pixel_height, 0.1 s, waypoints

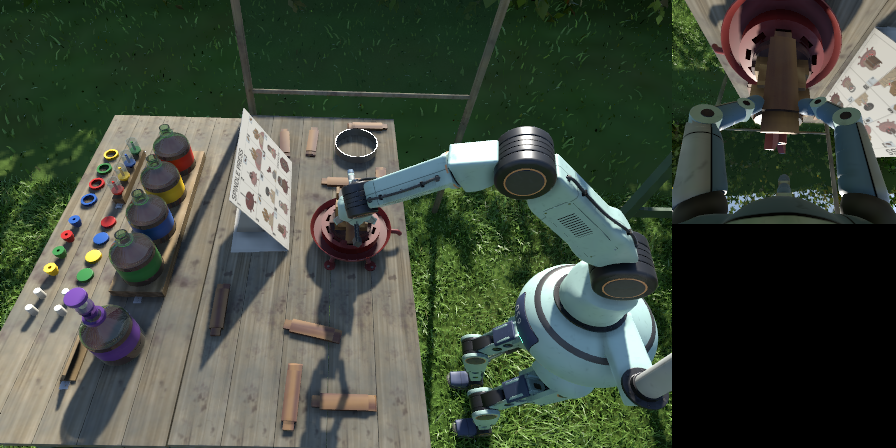R 71 924 754, -1 84 54, -90 -24 37, 98, tips 0 -33 145, 21 13 147, -98 57 127. Base. Camera 1165, 2 79 61, 100 -3 0

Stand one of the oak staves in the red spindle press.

R351211235501499500485t500508498i495492497m500500500 B500500500
